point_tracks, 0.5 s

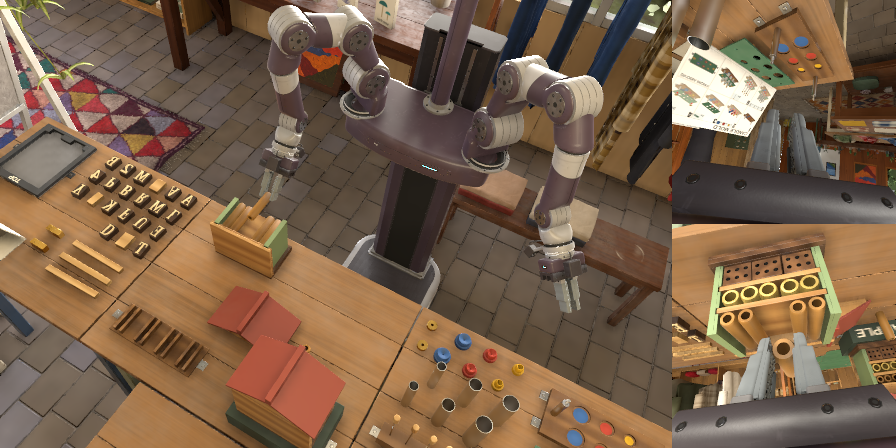R -192 -85 1496, -34 90 28, 89 40 -23, 23. L 553 193 1239, 22 97 9, 94 -24 25, 14. Base. Camera 1352, 6 -60 -80
0: (280.7, 154.0, 1.462)
1: (261.4, 190.4, 1.501)
2: (274.2, 196.3, 1.491)
10: (559.4, 255.6, 1.228)
11: (574.6, 302.6, 1.243)
12: (562.9, 306.6, 1.235)
base: (0.000, 0.000, 0.000)

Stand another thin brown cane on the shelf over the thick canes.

0: (278.5, 156.9, 1.459)
1: (260.7, 193.9, 1.498)
2: (270.9, 198.6, 1.490)
10: (557.5, 259.4, 1.224)
11: (572.8, 306.3, 1.240)
12: (560.9, 310.4, 1.232)
base: (-0.004, 0.000, -0.001)
